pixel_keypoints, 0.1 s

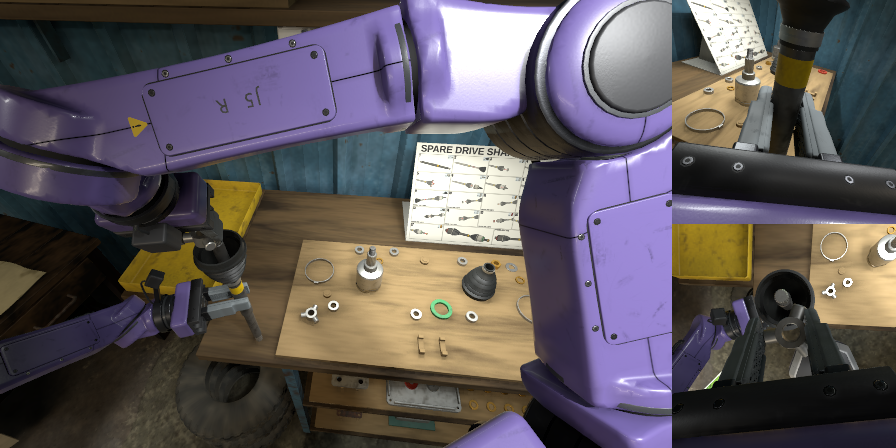R -187 10 405, -4 30 95, 99 -9 7, 40. L -185 144 594, 97 -18 17, 25 69 -69, 25. Base. Head -23 45. Camera 713, 0 -71 -71

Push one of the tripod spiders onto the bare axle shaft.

R312461522342512517379507516 L343627501407618508406595496 B500500500 E500500
